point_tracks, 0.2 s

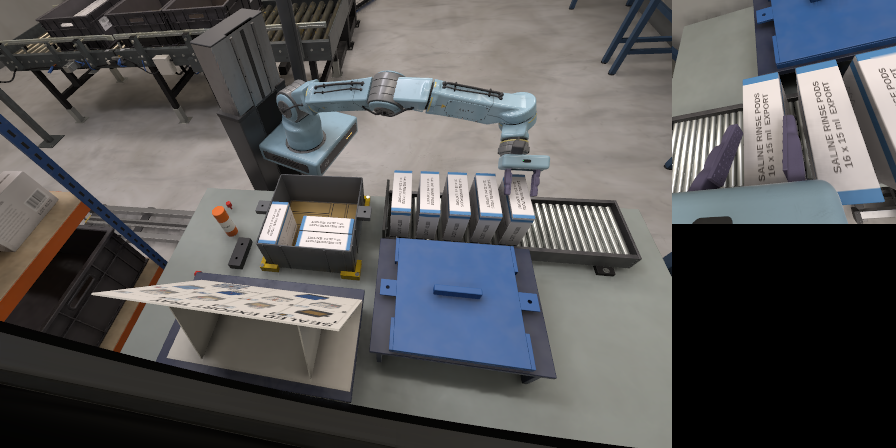R 436 -85 784, -8 100 0, -98 -8 18, 49. Base. Camera 813, -12 -58 -80
0: (513.0, 141.4, 0.783)
1: (524.0, 190.0, 0.777)
2: (494.4, 188.4, 0.790)
base: (0.000, 0.000, 0.000)

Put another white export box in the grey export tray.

0: (513.3, 140.7, 0.782)
1: (522.2, 189.4, 0.777)
2: (496.6, 187.9, 0.787)
